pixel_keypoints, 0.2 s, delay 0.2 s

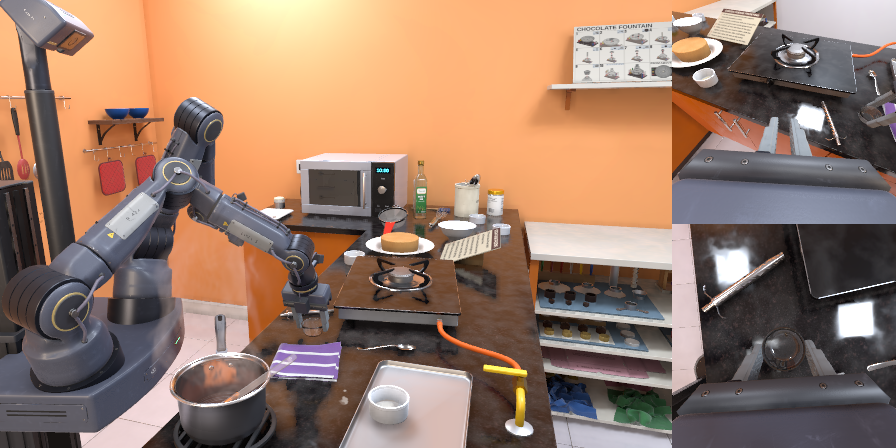R -59 253 1246, 12 83 54, 95 6 -30, 59. L -195 66 1457, 84 50 19, 3 31 -95, 16. Base. Camera 1430, -1 -97 -24

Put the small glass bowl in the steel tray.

R468591499462643498489647500 L398501500 B500500500
